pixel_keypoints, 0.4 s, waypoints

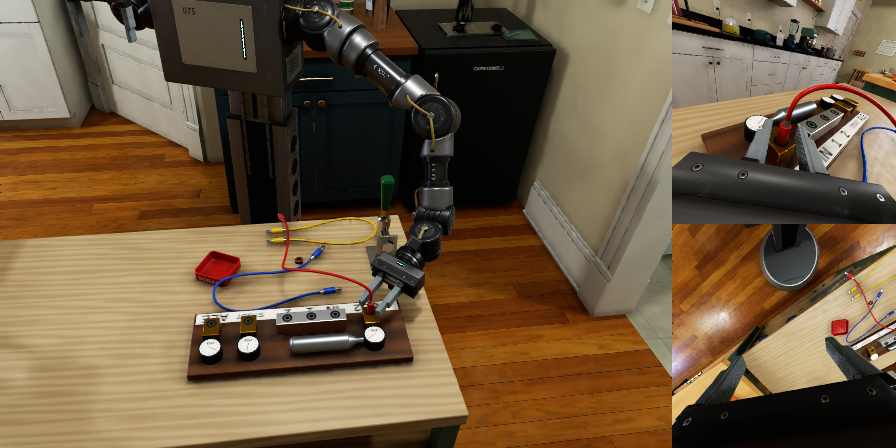R -500 -417 1128, -1 78 62, 96 18 -20, 110. L 76 169 1081, -62 62 -48, -78 -40 48, 32. Camera 879, 1 -78 -62

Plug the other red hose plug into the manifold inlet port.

R257134500 L584511491542565512562581510
